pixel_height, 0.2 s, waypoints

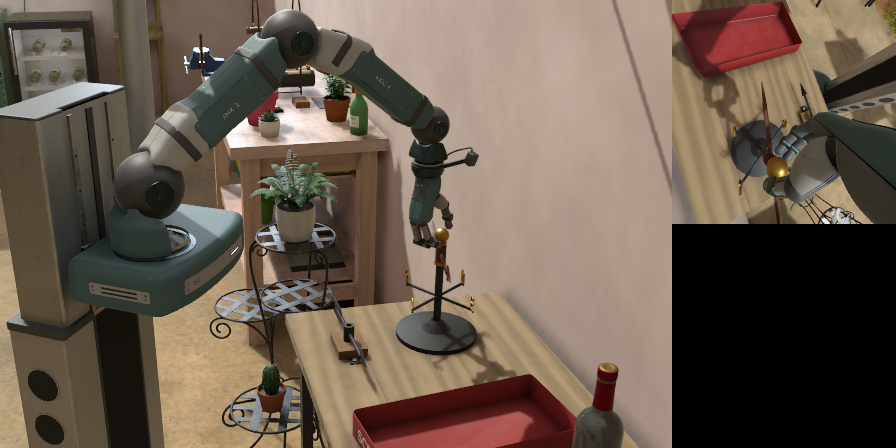R 220 655 1556, 45 80 39, -60 60 -52, 33, tips 15 22 124, 24 70 125, 6 71 125. Base. Camera 897, 0 38 93, 100 0 0

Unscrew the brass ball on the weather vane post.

R440232242500498500490t500505500i500495500m500495500 B500500500
